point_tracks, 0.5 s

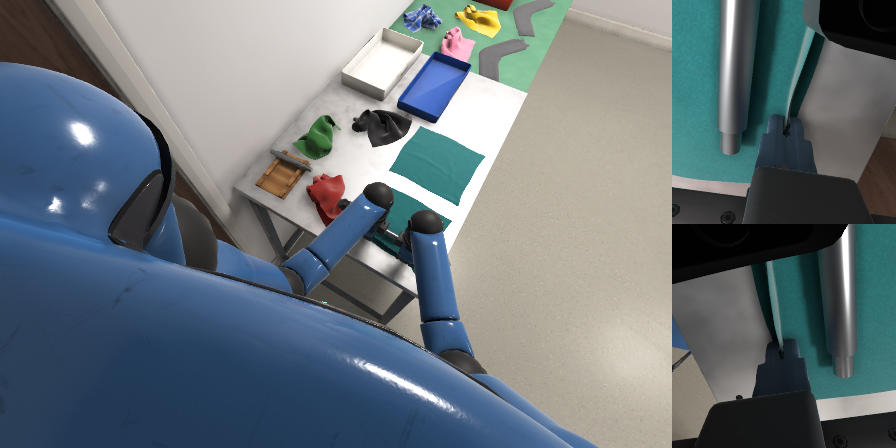R 207 102 895, 0 44 90, 56 -75 37, 2. L 102 35 928, 0 44 90, -55 75 -37, 4. Base. Head 30 64. Camera 861, 0 -44 -90
0: (413.9, 241.7, 0.787)
1: (402.8, 260.2, 0.891)
2: (406.3, 254.4, 0.899)
10: (372.2, 216.2, 0.821)
11: (365.9, 237.1, 0.924)
12: (369.8, 231.3, 0.933)
base: (0.000, 0.000, 0.000)
head: (0.524, 1.114)

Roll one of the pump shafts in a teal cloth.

0: (414.4, 240.8, 0.791)
1: (403.3, 259.5, 0.894)
2: (406.9, 253.5, 0.903)
10: (373.0, 215.5, 0.825)
11: (366.9, 236.0, 0.929)
12: (370.2, 231.1, 0.937)
